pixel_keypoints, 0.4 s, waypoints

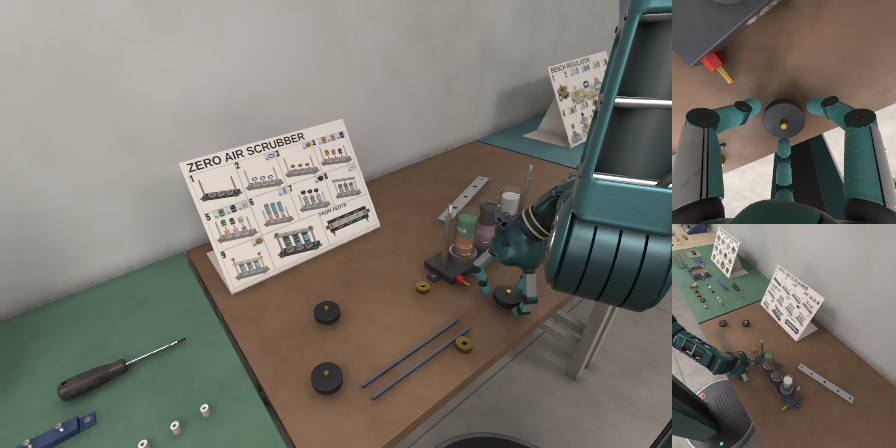R 335 135 698, 7 84 54, 89 19 -41, 63, tips 0 -40 152, 34 20 153, -35 20 153. Base. Camera 1336, -8 -84 -53

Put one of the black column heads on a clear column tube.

R682527500652596495688609505t500509500i493496499m507496499 B500500500
